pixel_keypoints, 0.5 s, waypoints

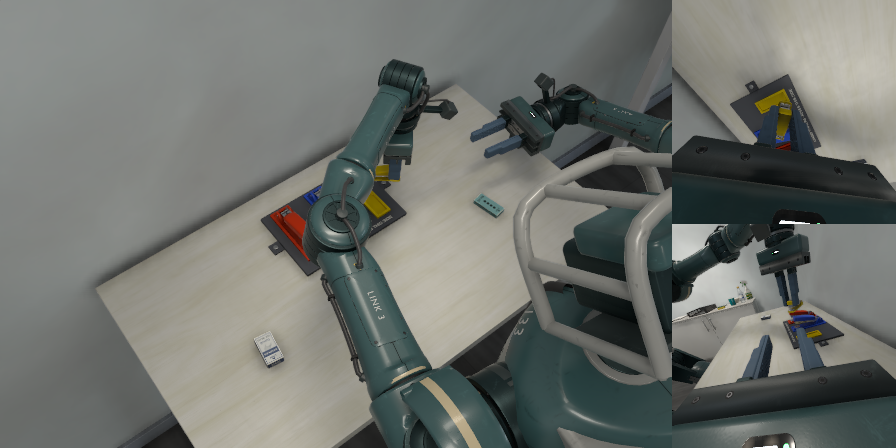R 279 -152 1329, -88 39 -26, -47 -72 51, 35. L 106 -102 1282, 1 59 81, -5 81 -58, 17. Base. Camera 1124, -1 -58 -81

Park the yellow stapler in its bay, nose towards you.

R696345500653393500636364500 L547350518538426519548411514 B500500500
